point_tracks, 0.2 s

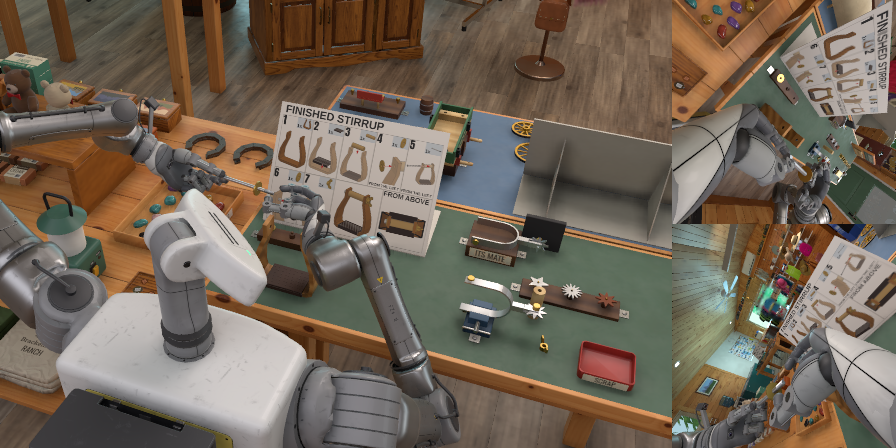R -124 -62 1490, -86 -41 31, 48 -40 79, 25, tips 15 22 122, 17 79 124, 7 47 80, -11 44 71. L -239 -98 1530, 94 23 -25, -9 -53 -84, 0, tips 17 -40 133, 17 -63 135, 7 -48 68, -11 -47 60. Base. Camera 1183, 3 -78 -63
0: (324.2, 216.1, 1.452)
1: (267.1, 196.1, 1.472)
2: (279.2, 188.0, 1.507)
3: (0.015, 0.022, 0.122)
4: (0.017, 0.079, 0.124)
5: (0.007, 0.047, 0.080)
6: (-0.011, 0.044, 0.071)
10: (168.0, 163.2, 1.560)
11: (218.2, 172.7, 1.522)
12: (220.4, 178.3, 1.539)
13: (0.017, -0.040, 0.133)
14: (0.017, -0.063, 0.135)
15: (0.007, -0.048, 0.068)
16: (-0.011, -0.047, 0.060)
base: (0.000, 0.000, 0.000)

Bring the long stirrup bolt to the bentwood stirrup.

0: (339.1, 220.2, 1.442)
1: (281.4, 200.0, 1.461)
2: (293.1, 191.8, 1.497)
4: (0.017, 0.080, 0.124)
10: (168.1, 163.2, 1.560)
11: (218.3, 172.7, 1.521)
12: (220.5, 178.3, 1.538)
13: (0.019, -0.079, 0.112)
14: (0.027, -0.016, 0.104)
15: (0.007, -0.048, 0.069)
